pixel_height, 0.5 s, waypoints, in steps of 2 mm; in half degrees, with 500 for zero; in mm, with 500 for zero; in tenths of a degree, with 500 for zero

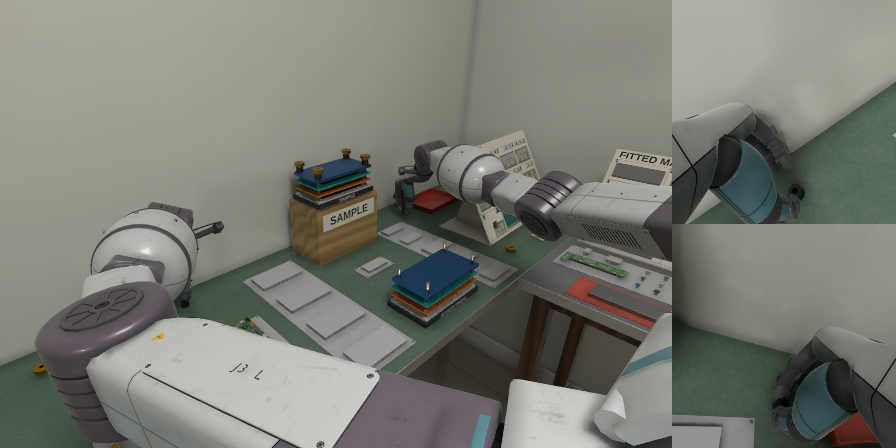R 228 576 1291, 1 100 0, -29 0 96, 7, tips 23 44 152, 34 73 154, 9 70 154. L -394 563 818, 0 100 0, 61 0 -79, 35, tips 21 -30 153, 34 -85 154, 9 -86 154. Base. Camera 1466, -1 44 90, 100 3 0

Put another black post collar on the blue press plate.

R412211459500495500493t499514495i498492497m500493497 L181287452500500500500t500500500i500501500m500500500 B500500500
